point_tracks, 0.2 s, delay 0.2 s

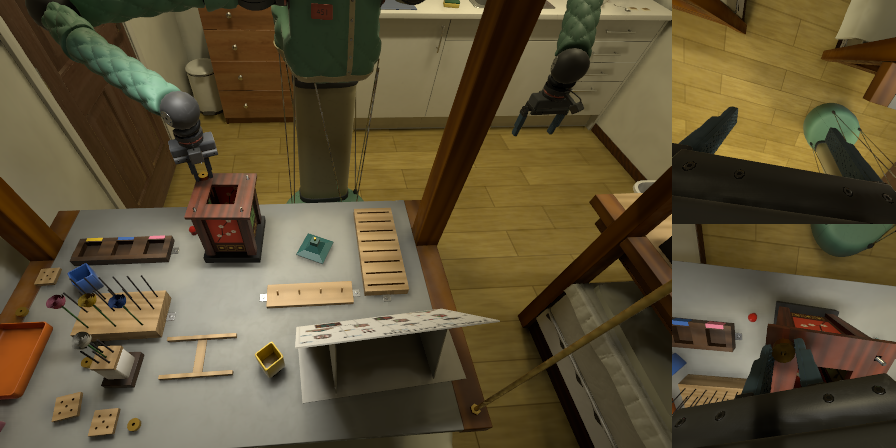R -379 -141 1000, -3 63 78, 92 -29 27, 27. L 626 -296 1107, -3 63 78, -99 8 -10, 110. Base. Camera 937, 3 -63 -78
0: (190.1, 139.5, 0.906)
1: (193.9, 175.8, 0.993)
2: (210.6, 171.7, 1.006)
10: (552.0, 95.1, 1.014)
11: (513.2, 130.6, 1.101)
12: (551.5, 128.6, 1.114)
base: (0.000, 0.000, 0.000)

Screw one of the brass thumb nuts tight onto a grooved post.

0: (190.2, 139.5, 0.906)
1: (196.9, 174.3, 0.997)
2: (207.8, 173.0, 1.002)
10: (552.0, 95.1, 1.014)
11: (513.2, 130.7, 1.101)
12: (551.5, 128.6, 1.114)
